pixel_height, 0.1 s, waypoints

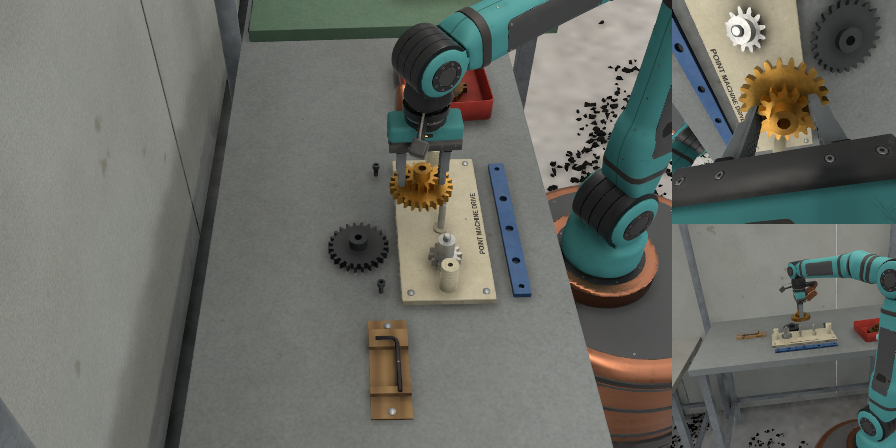R 108 843 884, 0 100 0, -100 0 -3, 54. Camera 971, -3 73 68, 100 4 0

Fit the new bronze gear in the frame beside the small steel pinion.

R443182122500500500490
